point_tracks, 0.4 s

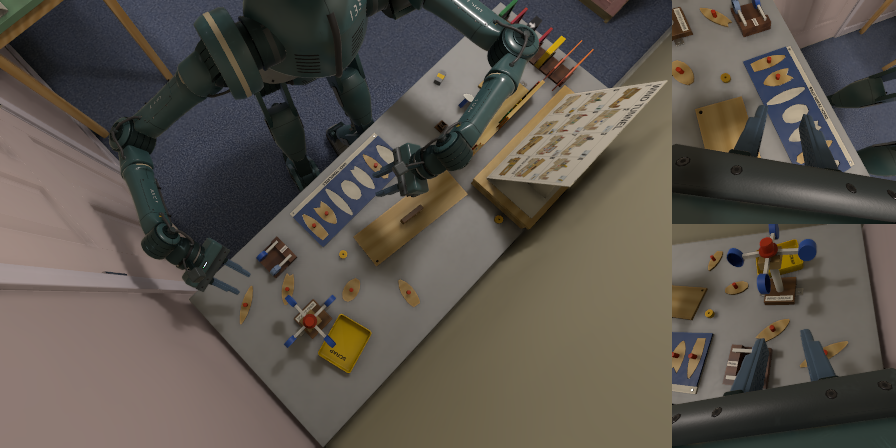R -237 141 933, 66 50 56, -51 85 -15, 38. L 108 -98 927, -62 23 75, -14 -97 19, 38. Base. Camera 1827, -1 -19 -98
0: (195.9, 258.6, 0.865)
1: (244.9, 270.1, 0.937)
2: (231.8, 290.8, 0.928)
10: (417.8, 165.8, 0.838)
11: (377.3, 171.7, 0.933)
12: (381.1, 194.2, 0.922)
base: (0.000, 0.000, 0.000)

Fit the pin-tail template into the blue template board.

0: (204.8, 282.8, 0.911)
1: (247.2, 293.3, 0.994)
2: (232.7, 311.5, 0.987)
10: (462.5, 147.6, 0.846)
11: (417.9, 155.1, 0.941)
12: (422.1, 177.3, 0.930)
